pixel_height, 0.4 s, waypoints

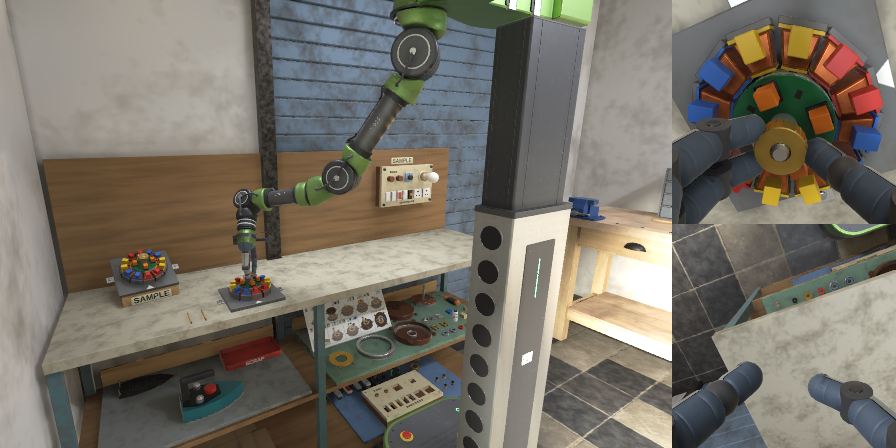R 729 200 1521, 0 100 0, -96 0 -26, 66, tips 0 -21 146, 12 104 128, -12 21 147. L -292 434 1130, 0 100 6, 5 6 -100, 21, tips 0 19 145, 12 -19 147, -12 -18 147. Base. Camera 519, 0 23 97, 100 1 0

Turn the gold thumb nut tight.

R508184319500500500499t500500500i500500500m500500500 L247271086499627501485t500492498i500507498m500505498 B500500500
